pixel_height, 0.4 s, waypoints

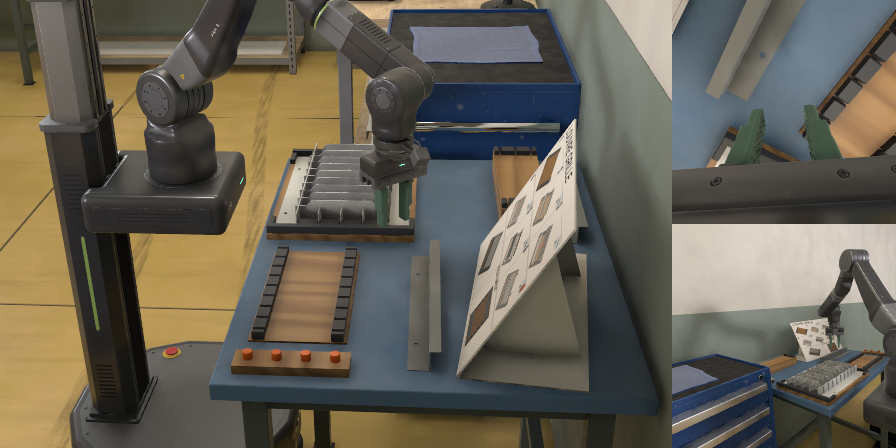R 80 744 1491, 0 100 0, -85 0 -53, 36. Base. Camera 853, -1 45 89, 100 3 0

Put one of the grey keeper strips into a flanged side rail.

R427251089500561500500 B500500500
